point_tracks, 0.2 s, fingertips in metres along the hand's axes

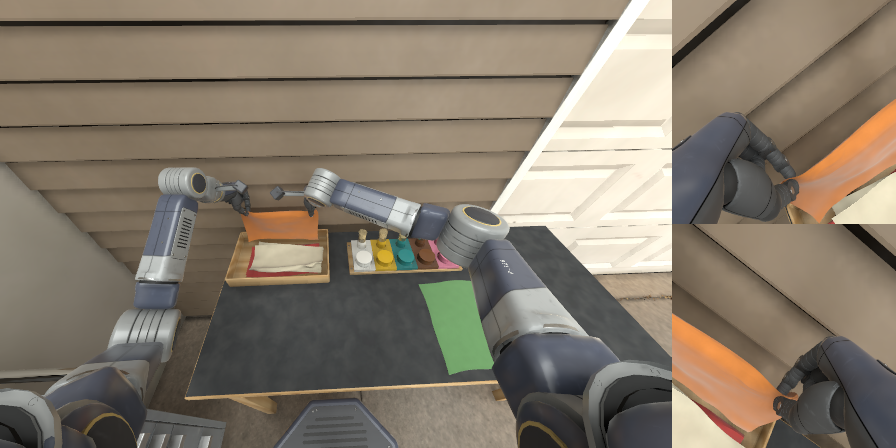R -81 -34 715, -10 64 76, -14 -77 62, 0, tips 14 47 123, 16 61 124, 7 45 63, -10 43 56, -22 42 51. L -282 -43 706, 9 64 77, -7 77 -63, 0, tips 15 -38 123, 17 -52 124, 7 -45 62, -10 -43 56, -22 -42 51. Base. Camera 671, 0 -70 -72
0: (310.5, 183.6, 0.624)
1: (310.0, 214.9, 0.709)
2: (309.5, 210.2, 0.722)
3 thumb: (0.014, 0.047, 0.123)
4 index: (0.016, 0.061, 0.124)
5 middle: (0.007, 0.045, 0.063)
6 ring: (-0.010, 0.043, 0.056)
7 little: (-0.022, 0.042, 0.051)
10: (228.2, 179.5, 0.614)
11: (244.5, 211.8, 0.699)
12: (246.5, 207.2, 0.712)
13 thumb: (0.015, -0.038, 0.123)
14 index: (0.017, -0.052, 0.124)
15 middle: (0.007, -0.045, 0.062)
16 ring: (-0.010, -0.043, 0.056)
17 little: (-0.022, -0.042, 0.051)
base: (0.000, 0.000, 0.000)

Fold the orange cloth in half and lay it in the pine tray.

3 thumb: (0.017, 0.058, 0.119)
4 index: (0.017, 0.052, 0.121)
5 middle: (0.006, 0.044, 0.063)
7 little: (-0.021, 0.041, 0.051)
10: (228.2, 179.6, 0.614)
11: (244.5, 211.9, 0.699)
12: (246.5, 207.2, 0.712)
13 thumb: (0.016, -0.050, 0.119)
14 index: (0.019, -0.042, 0.119)
16 ring: (-0.011, -0.043, 0.056)
17 little: (-0.021, -0.041, 0.051)
